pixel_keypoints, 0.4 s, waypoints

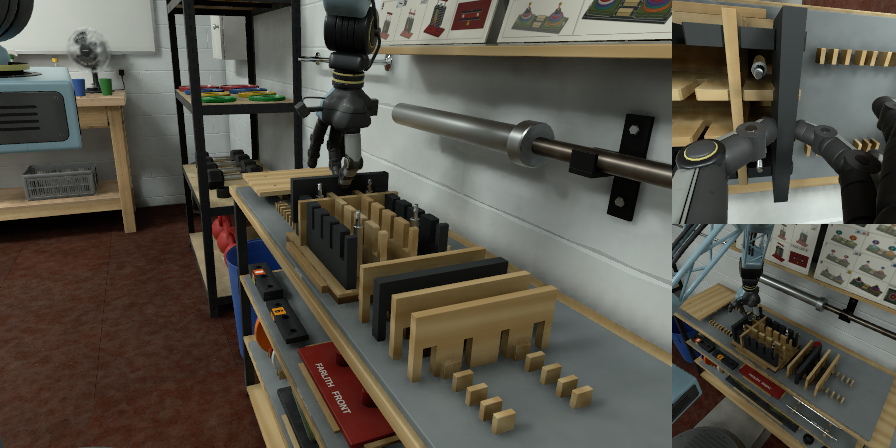R 11 -101 1005, -6 89 45, -36 -44 82, 11, tips 0 -17 175, 30 95 176, 0 17 177, -30 103 173. Camera 389, 1 -94 -33

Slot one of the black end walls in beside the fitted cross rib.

R509364507506450515503445505t500527486i500500500m500459476r500504497
